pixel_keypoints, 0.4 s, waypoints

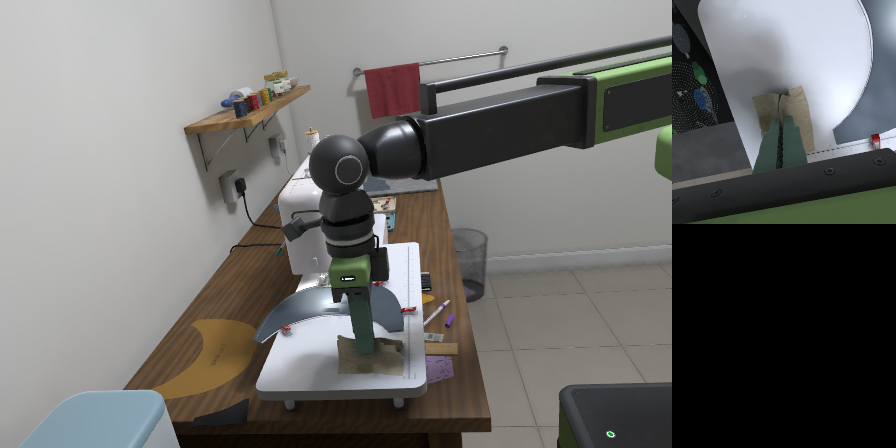R 41 165 677, 15 92 35, 14 -37 92, 3. Camera 1253, -15 -92 -35

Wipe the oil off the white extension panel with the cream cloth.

R518572506529692503530674509
